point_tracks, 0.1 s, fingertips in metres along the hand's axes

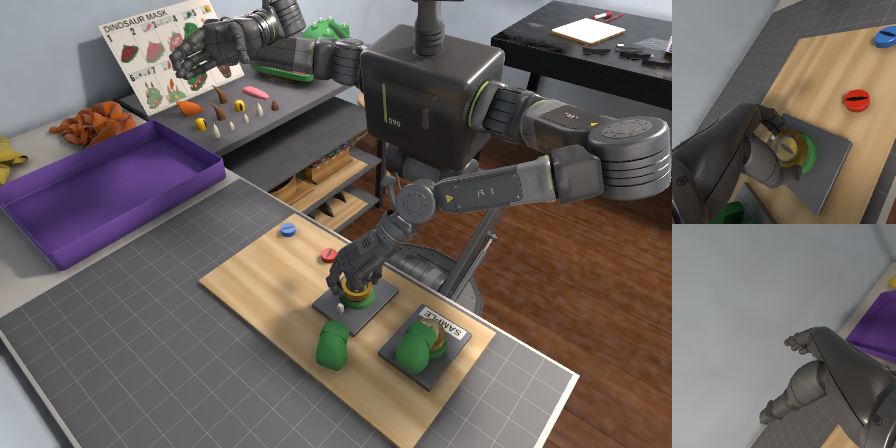R -214 -282 768, -3 74 -67, -100 0 5, 96, tips 15 -12 123, 21 106 124, 4 106 125, -13 107 122, -28 104 102. L 42 116 883, 3 74 67, 97 -19 18, 53, tips 17 -13 124, 24 -81 126, 6 -81 125, -10 -43 56, -22 -42 51. Base. Camera 733, -2 -74 -67
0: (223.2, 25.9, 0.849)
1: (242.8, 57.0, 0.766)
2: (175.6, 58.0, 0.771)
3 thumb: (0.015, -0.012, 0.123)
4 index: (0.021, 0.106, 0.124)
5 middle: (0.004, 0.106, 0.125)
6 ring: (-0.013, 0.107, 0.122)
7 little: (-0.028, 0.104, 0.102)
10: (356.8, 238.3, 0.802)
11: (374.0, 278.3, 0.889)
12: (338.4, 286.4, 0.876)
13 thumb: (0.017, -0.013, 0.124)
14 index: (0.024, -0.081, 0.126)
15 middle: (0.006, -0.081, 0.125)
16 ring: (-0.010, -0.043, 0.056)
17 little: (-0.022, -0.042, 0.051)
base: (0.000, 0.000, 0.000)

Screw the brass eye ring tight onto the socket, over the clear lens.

0: (223.1, 26.1, 0.849)
1: (242.6, 57.3, 0.766)
2: (175.5, 58.2, 0.772)
10: (357.5, 238.5, 0.800)
11: (371.6, 282.8, 0.880)
12: (341.9, 282.6, 0.881)
13 thumb: (0.016, -0.033, 0.121)
14 index: (0.023, -0.068, 0.124)
15 middle: (0.006, -0.069, 0.123)
17 little: (-0.021, -0.042, 0.051)
